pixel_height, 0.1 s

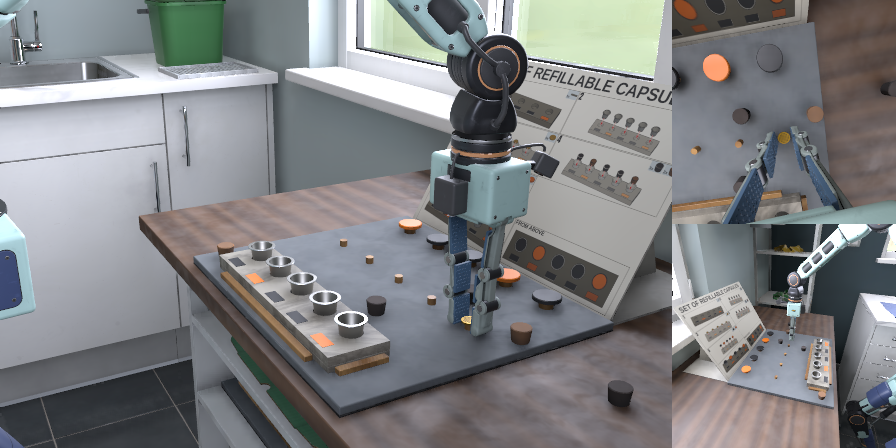R 154 388 785, 0 100 0, 56 0 -83, 25. Camera 424, 0 34 94, 100 0 0

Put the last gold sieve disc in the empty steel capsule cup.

R470309036500500500489
